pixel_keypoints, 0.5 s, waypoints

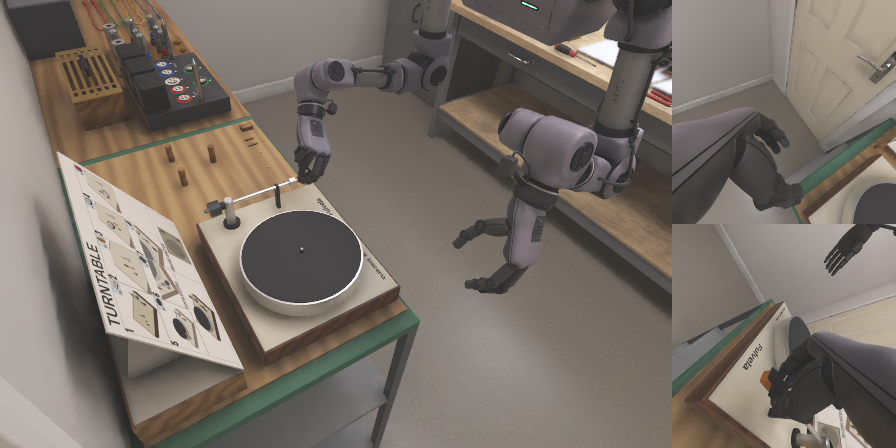R -76 -118 1074, -43 79 45, 49 62 -62, 16, tips 16 31 123, 22 62 125, 5 61 125, -12 43 55, -28 40 51. L 215 63 722, -62 39 68, -26 -92 28, 52, tips 15 -13 124, 24 -81 125, 5 -81 125, -14 -81 122, -35 -80 110. Base. Camera 1697, 4 -69 -72

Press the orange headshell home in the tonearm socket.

R489362500464418505473436495t499492500i501508500m500509500r500497509l500498507 L698516500623527499638586501t500500500i500500500m500500500r500499500l500500500 B500500500
